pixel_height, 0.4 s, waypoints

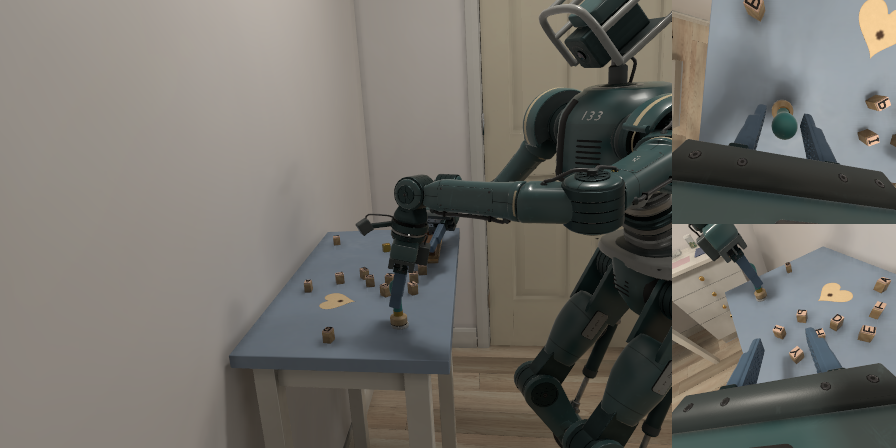R 150 416 1237, -49 45 -75, -83 1 55, 55. L 73 439 1012, -23 97 4, 21 1 98, 46. Base. Camera 503, -3 27 96, 99 10 0

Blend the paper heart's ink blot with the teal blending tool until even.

R418244087 L398305042512501553500 B500500500
